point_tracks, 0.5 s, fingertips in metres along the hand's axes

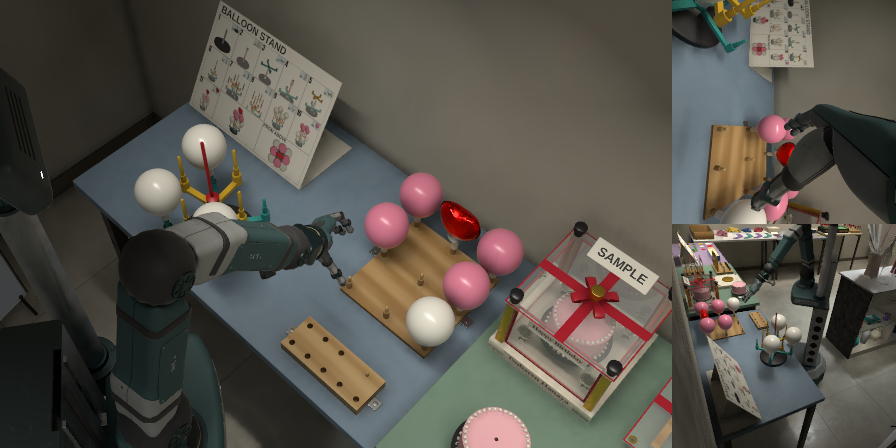R 13 60 1586, 50 52 69, 5 -81 58, 96, tips 15 -12 123, 21 106 124, 4 106 125. Base. Camera 1597, 1 -58 -82
0: (309.6, 221.4, 1.503)
1: (340.3, 278.7, 1.552)
2: (342.8, 229.3, 1.620)
3 thumb: (0.015, -0.012, 0.123)
4 index: (0.021, 0.106, 0.124)
5 middle: (0.004, 0.106, 0.125)
base: (0.000, 0.000, 0.000)

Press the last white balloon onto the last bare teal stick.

0: (371.5, 247.5, 1.508)
1: (396.7, 307.9, 1.548)
2: (408.3, 258.5, 1.613)
